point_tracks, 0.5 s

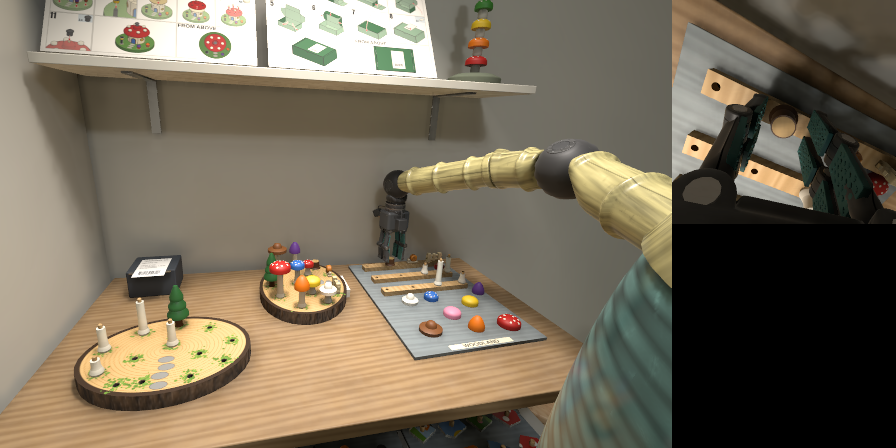R 181 97 1151, -4 96 29, 91 -9 42, 44. Base. Camera 480, 4 -96 -29
0: (393.2, 217.5, 1.116)
1: (381.7, 253.9, 1.137)
2: (398.1, 251.5, 1.164)
base: (0.000, 0.000, 0.000)

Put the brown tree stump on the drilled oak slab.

0: (393.0, 221.0, 1.119)
1: (381.5, 257.2, 1.140)
2: (398.0, 254.7, 1.167)
